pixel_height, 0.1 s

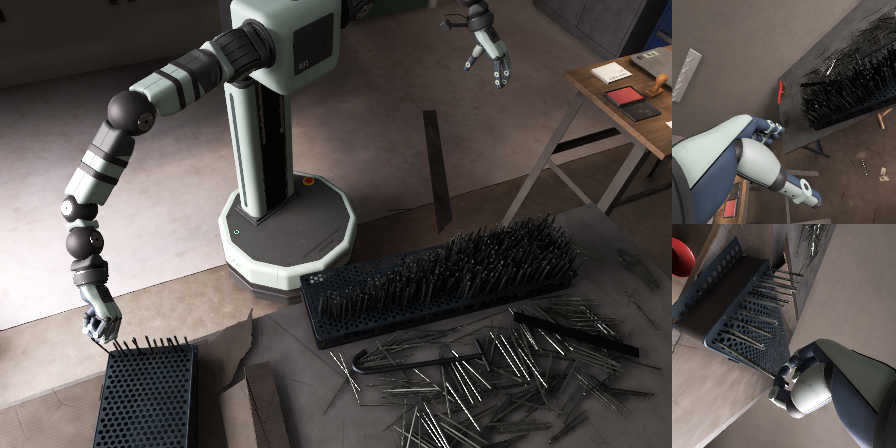R -453 994 514, -37 64 -67, 89 5 -45, 0, tips 15 32 91, 16 45 92, 5 37 57, -8 35 51. L 397 752 1134, 0 100 0, -73 0 68, 81, tips 13 10 103, 18 -89 104, 3 -89 105, -11 -90 102. Base. Camera 1161, 3 76 65, 100 -4 0

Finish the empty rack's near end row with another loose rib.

R094341165500500501501t501504498i500498499m500500500r500500500 L483075409500500500500 B500500500
